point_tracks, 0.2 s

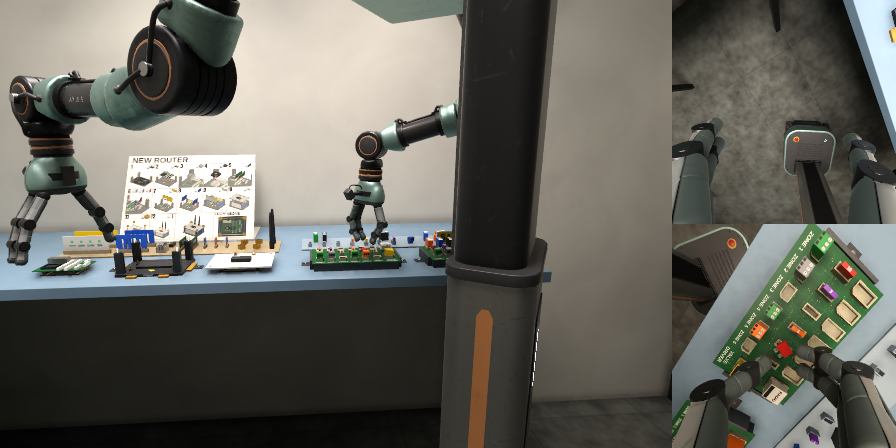R 79 33 1076, -5 97 22, -70 -19 69, 26, tips 0 -22 145, 12 21 146, -12 21 146. L -457 34 701, 1 98 21, 49 -19 85, 126, tips 0 75 145, 12 -74 147, -12 -74 147. Base. Camera 334, -1 -98 -21
0: (368.3, 190.0, 1.049)
1: (372.0, 237.5, 1.060)
2: (358.8, 233.8, 1.091)
3: (0.000, -0.022, 0.145)
4: (0.012, 0.021, 0.146)
5: (-0.012, 0.021, 0.146)
10: (55.2, 172.0, 0.676)
11: (107.4, 233.7, 0.763)
12: (17.1, 253.8, 0.639)
13: (0.000, 0.075, 0.145)
14: (0.012, -0.074, 0.147)
15: (-0.012, -0.074, 0.147)
base: (0.000, 0.000, 0.000)

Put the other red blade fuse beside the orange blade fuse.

0: (366.6, 187.2, 1.047)
1: (372.5, 234.7, 1.058)
2: (358.7, 231.3, 1.091)
3: (0.000, -0.023, 0.145)
4: (0.012, 0.022, 0.146)
10: (55.0, 172.0, 0.676)
11: (107.3, 233.7, 0.763)
12: (16.9, 253.9, 0.639)
